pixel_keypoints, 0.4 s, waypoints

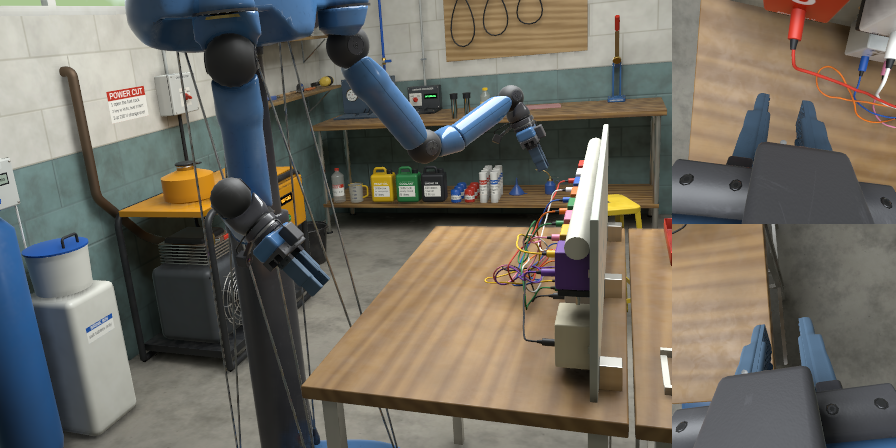R -35 108 1234, 71 70 -4, -32 28 -90, 28. L 620 -176 2025, 45 89 9, -37 28 -88, 28. Base. Camera 681, -10 -96 -27

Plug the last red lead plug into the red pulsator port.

R434518500 L651368522676415507679407521 B500500500
